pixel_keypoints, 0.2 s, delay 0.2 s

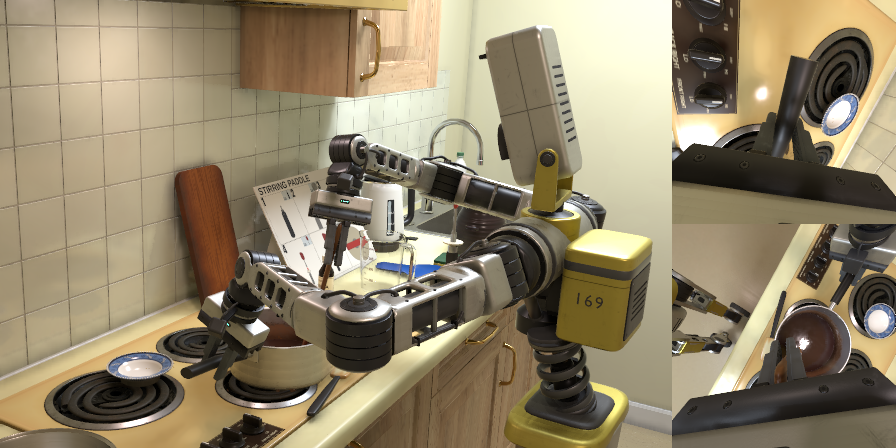R -5 65 1471, -14 98 -13, -96 -17 -24, 8. L -209 244 1350, -40 82 41, -75 -55 36, 23. Base. Camera 673, 4 -97 -25

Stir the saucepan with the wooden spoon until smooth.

R505457500502551499491548501 L402631500370701500386720501 B500500500
